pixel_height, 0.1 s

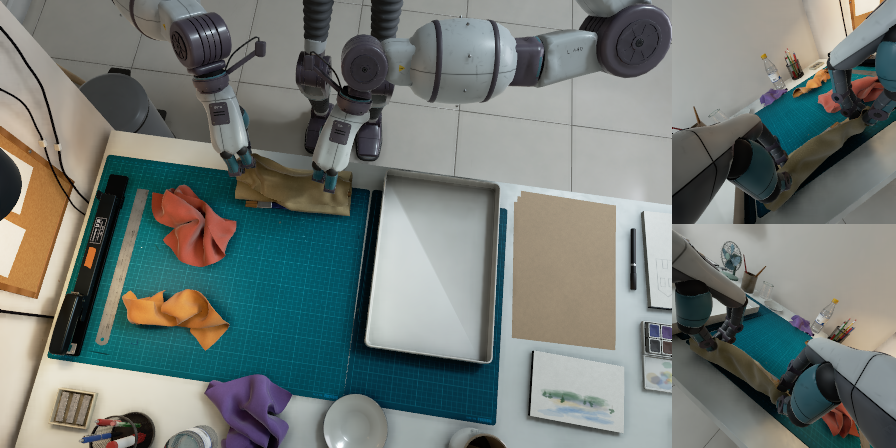R -179 955 436, 11 99 -6, 7 -7 -100, 0, tips 21 51 151, 30 69 154, 6 69 154. L -11 964 407, -8 100 -5, 25 7 97, 0, tips 22 -50 151, 29 -69 153, 6 -69 153. Base. Camera 1038, 1 96 29, 100 -1 0

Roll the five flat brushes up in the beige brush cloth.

R246155082500500500501t501505498i500496499m500499500 L326170073t501495498i501504499m500501500 B500500500
